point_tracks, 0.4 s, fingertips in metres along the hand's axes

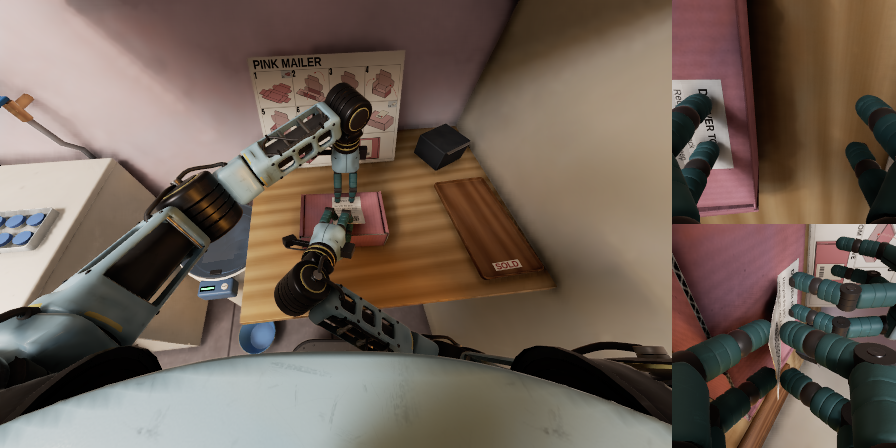R 14 -8 525, 30 -48 82, -1 -86 -50, 3, tips 19 -14 129, 19 5 127, -19 5 127, -19 -12 129. L 20 -116 612, -1 43 90, -4 -90 43, 92, tips 18 54 131, 19 -54 131, -19 -55 131, -19 54 131. Base. Head 0 58. Camera 1402, 0 -53 -85
0: (323.7, 249.3, 0.426)
1: (341.2, 223.9, 0.531)
2: (341.2, 215.4, 0.519)
3 thumb: (0.019, -0.014, 0.129)
4 index: (0.019, 0.005, 0.127)
5 middle: (-0.019, 0.005, 0.127)
6 ring: (-0.019, -0.012, 0.129)
10: (344.5, 148.2, 0.504)
11: (341.3, 164.2, 0.636)
12: (343.7, 197.9, 0.588)
13 thumb: (0.018, 0.054, 0.131)
14 index: (0.019, -0.054, 0.131)
15 middle: (-0.019, -0.055, 0.131)
16 ring: (-0.019, 0.054, 0.131)
base: (0.000, 0.000, 0.000)
head: (0.000, 1.012)

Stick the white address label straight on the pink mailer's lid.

0: (323.9, 248.9, 0.427)
1: (341.2, 226.2, 0.535)
2: (341.3, 212.5, 0.516)
3 thumb: (0.019, -0.020, 0.130)
4 index: (0.019, 0.014, 0.130)
5 middle: (-0.019, 0.014, 0.130)
6 ring: (-0.018, -0.020, 0.131)
10: (344.8, 150.2, 0.507)
11: (341.3, 165.1, 0.639)
12: (343.7, 198.5, 0.593)
13 thumb: (0.019, 0.054, 0.132)
14 index: (0.019, -0.053, 0.131)
15 middle: (-0.019, -0.051, 0.132)
